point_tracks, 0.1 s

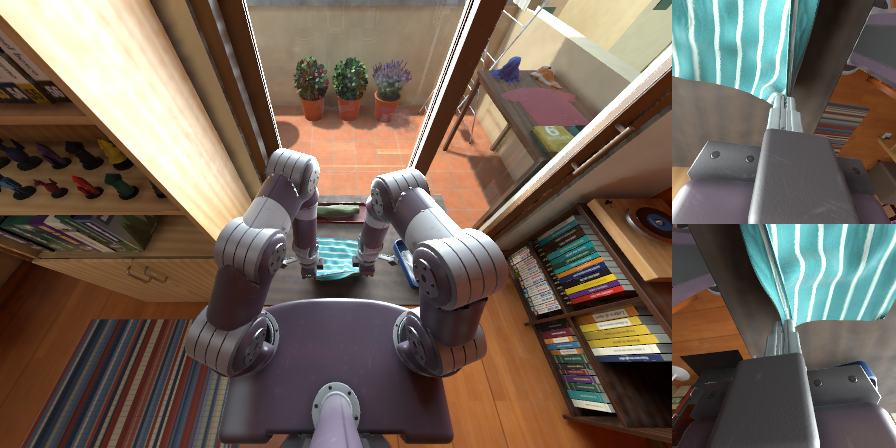R 103 184 851, 0 58 82, 0 -82 58, 3. L -89 191 847, 0 57 82, 0 82 -57, 2. Base. Head 0 57. Camera 895, 0 -54 -84
0: (365.6, 257.0, 0.753)
1: (362.3, 274.2, 0.845)
2: (361.8, 268.6, 0.858)
10: (308.2, 259.6, 0.749)
11: (311.3, 276.3, 0.841)
12: (311.6, 270.8, 0.854)
base: (0.000, 0.000, 0.000)
head: (0.000, 1.001)

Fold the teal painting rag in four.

0: (365.6, 256.8, 0.753)
1: (362.5, 274.1, 0.844)
2: (362.0, 268.5, 0.857)
10: (308.1, 258.8, 0.749)
11: (311.1, 275.7, 0.841)
12: (311.5, 269.9, 0.854)
head: (-0.002, 1.001)
